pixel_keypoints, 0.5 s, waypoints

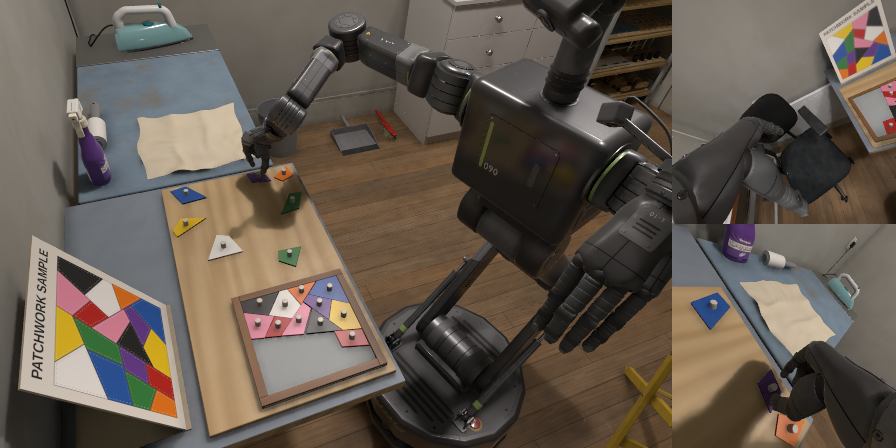R -206 -152 1224, -4 71 70, -74 -50 46, 15, tips 15 26 124, 15 68 126, 7 43 74, -10 41 66, -21 39 59. L 272 86 529, -5 71 70, 80 -40 45, 96, tips 15 12 123, 21 -106 124, 4 -106 125, -13 -107 122, -28 -104 102. Camera 819, 5 -71 -71

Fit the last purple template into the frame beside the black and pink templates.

R418355501427419500416408503t500499500i500500500m500500500r500500500l501500500 L788500500764577500707650500
